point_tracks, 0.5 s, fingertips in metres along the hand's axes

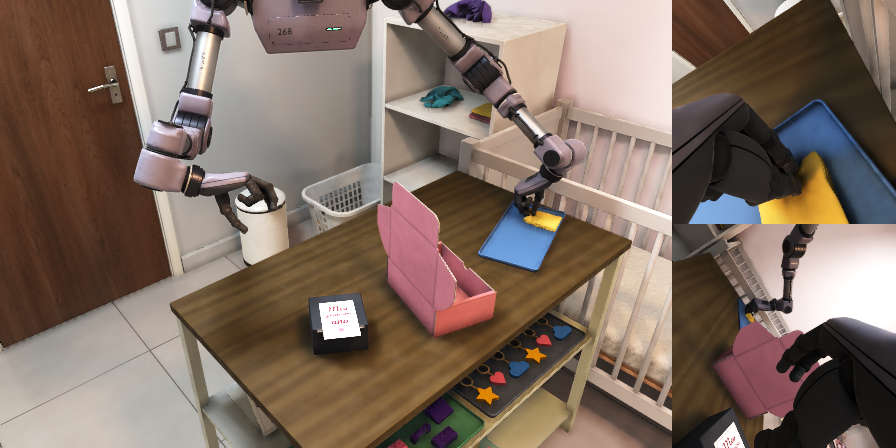R -167 -17 1158, 56 78 28, 73 -62 27, 60, tips 15 9 125, 24 85 126, 5 84 125, -11 40 66, -27 38 60. L 577 -39 1636, 15 88 45, 85 12 -52, 0, tips 15 -37 126, 21 -52 126, 5 -51 126, -11 -40 66, -27 -38 59. Base. Camera 1656, -3 -85 -52
0: (220.5, 169.1, 1.125)
1: (240.9, 226.9, 1.147)
2: (270.3, 203.3, 1.169)
3 thumb: (0.015, 0.009, 0.125)
4 index: (0.024, 0.085, 0.126)
5 middle: (0.005, 0.084, 0.125)
6 ring: (-0.011, 0.040, 0.066)
7 little: (-0.027, 0.038, 0.060)
10: (528.9, 172.9, 1.582)
11: (532.0, 210.4, 1.631)
12: (525.0, 209.6, 1.641)
13 thumb: (0.015, -0.037, 0.126)
14 index: (0.021, -0.052, 0.126)
15 middle: (0.005, -0.051, 0.126)
16 ring: (-0.011, -0.040, 0.066)
17 little: (-0.027, -0.038, 0.059)
base: (0.000, 0.000, 0.000)

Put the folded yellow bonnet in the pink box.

0: (220.5, 169.1, 1.125)
1: (240.9, 226.9, 1.147)
2: (270.4, 203.2, 1.169)
5 middle: (0.005, 0.085, 0.125)
10: (529.1, 171.5, 1.579)
11: (532.2, 209.0, 1.628)
12: (525.3, 208.3, 1.638)
13 thumb: (0.017, -0.060, 0.118)
14 index: (0.020, -0.041, 0.122)
15 middle: (0.005, -0.042, 0.122)
16 ring: (-0.011, -0.040, 0.061)
17 little: (-0.027, -0.038, 0.055)
